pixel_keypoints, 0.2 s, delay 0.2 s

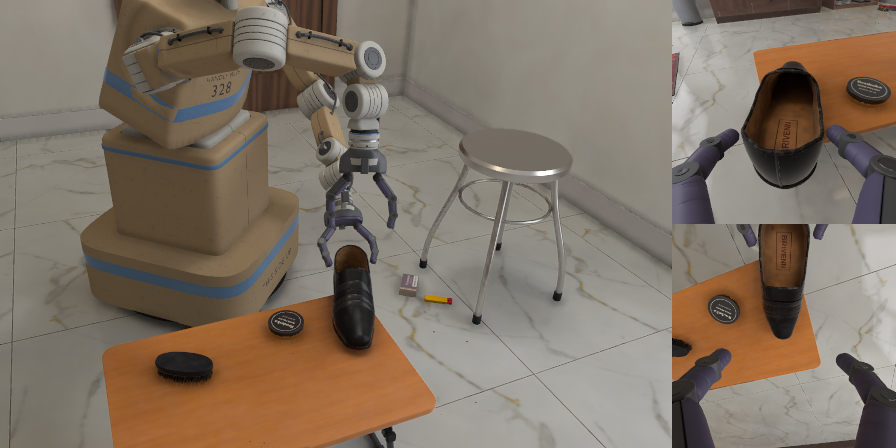R 50 -6 1195, -2 97 26, 100 1 5, 103, tips 0 -60 146, 0 60 147. L 32 81 1367, 13 85 -52, -98 6 -16, 86, tips 0 50 146, 0 -52 147. Camera 1089, 4 -86 -51

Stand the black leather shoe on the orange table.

R526398496492488496556489496i500500500 L506487497493555498533551496t500499501i500513500
